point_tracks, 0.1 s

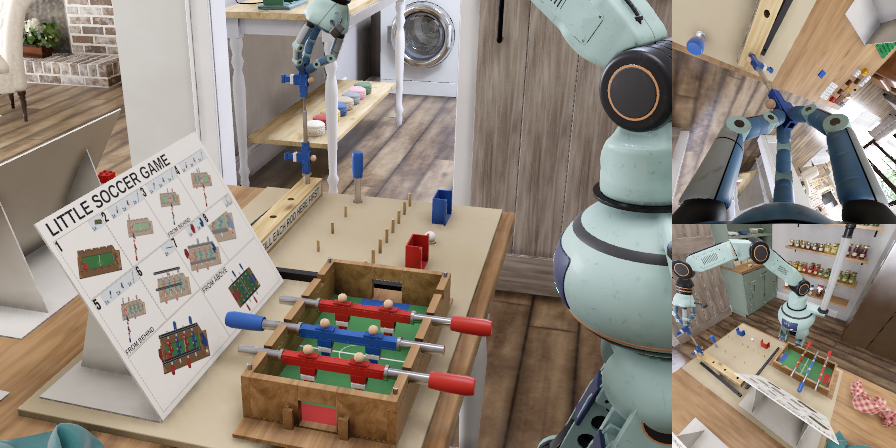R -60 -328 1684, -40 80 45, -87 -48 9, 8, tips 0 -7 145, 13 8 146, -12 6 146. Base. Camera 661, -2 -92 -39
0: (328.8, 11.1, 1.630)
1: (311.8, 67.4, 1.683)
2: (300.2, 61.2, 1.686)
3: (0.000, -0.007, 0.145)
4: (0.013, 0.008, 0.146)
5: (-0.012, 0.006, 0.146)
base: (0.000, 0.000, 0.000)

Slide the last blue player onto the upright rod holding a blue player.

0: (328.8, 14.1, 1.633)
1: (310.3, 69.5, 1.686)
2: (301.9, 65.0, 1.688)
3: (0.000, -0.003, 0.143)
4: (0.000, 0.004, 0.140)
5: (0.001, 0.003, 0.140)
